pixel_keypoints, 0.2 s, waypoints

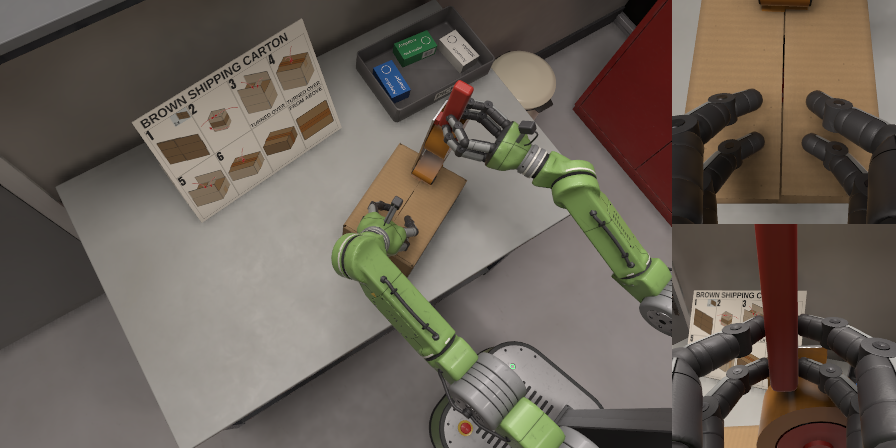R 227 -202 1042, -84 -52 16, 54 -77 33, 16, tips 18 -17 145, 18 15 145, -18 15 144, -18 -16 145. L 123 -6 1164, 33 -26 91, 84 52 -16, 30, tips 18 23 147, 18 -23 147, -18 -23 147, -18 23 147. Base. Camera 2076, 2 -33 -94

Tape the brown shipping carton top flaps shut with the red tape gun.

R661412497603370500608359496t500520491i500471484m500469483r500530485 L542519507564504507547488506t500500500i500500500m500496501r500501501 B500500500
